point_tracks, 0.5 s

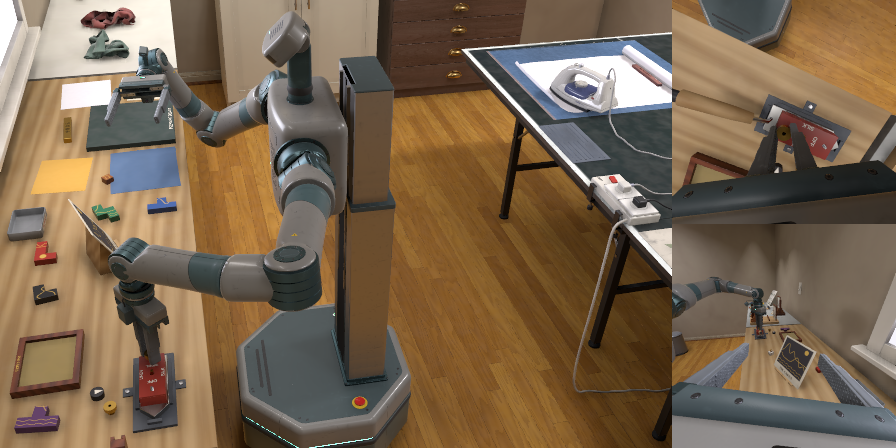R -556 -287 1996, -5 75 -66, -99 4 12, 128. L -401 280 1573, -1 81 58, 70 42 -57, 23. Base. Camera 2016, 1 -81 -58
0: (141.8, 90.4, 2.075)
1: (157.9, 116.4, 1.987)
2: (106.2, 119.7, 2.005)
10: (141.2, 311.7, 1.503)
11: (155.0, 358.1, 1.561)
12: (143.8, 347.7, 1.586)
base: (0.000, 0.000, 0.000)

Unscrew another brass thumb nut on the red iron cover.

0: (141.8, 90.5, 2.076)
1: (157.9, 116.5, 1.987)
2: (106.2, 119.6, 2.006)
10: (141.2, 311.4, 1.502)
11: (157.2, 349.9, 1.579)
12: (141.4, 355.5, 1.566)
